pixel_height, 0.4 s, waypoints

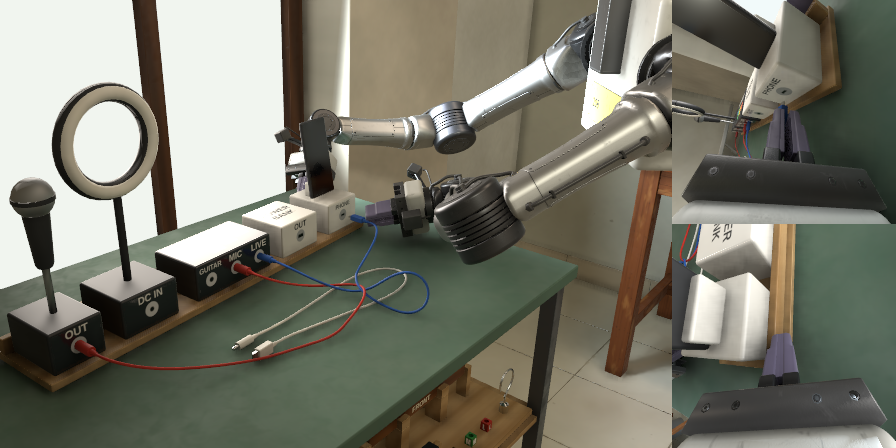R -65 486 1335, -18 65 -74, -86 26 43, 0. L 71 478 1212, -97 22 7, 23 94 24, 5. Base. Camera 529, 0 38 93, 100 0 0

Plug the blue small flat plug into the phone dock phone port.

R304196043 L370214050500500500495 B500500500
